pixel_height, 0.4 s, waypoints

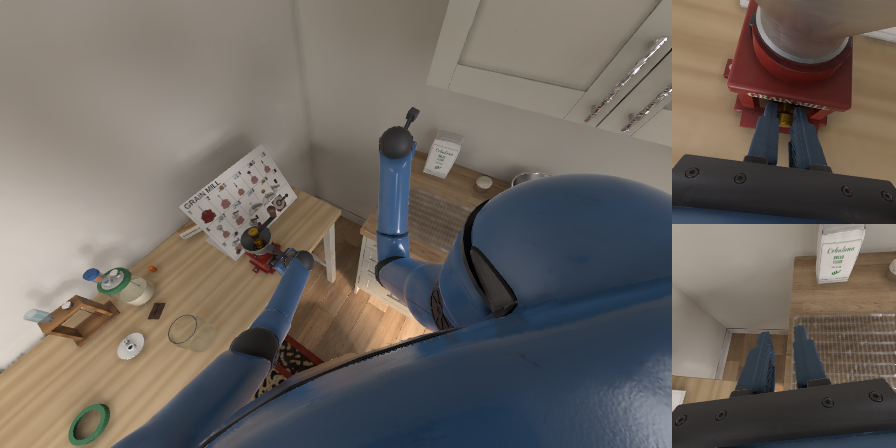R 195 480 625, 27 64 72, 94 0 -35, 23. L -247 857 423, -59 72 37, 53 0 85, 16. Base. Camera 893, -1 82 58, 100 1 0

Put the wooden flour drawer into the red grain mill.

R397150413 L276260037500500500519 B500500500
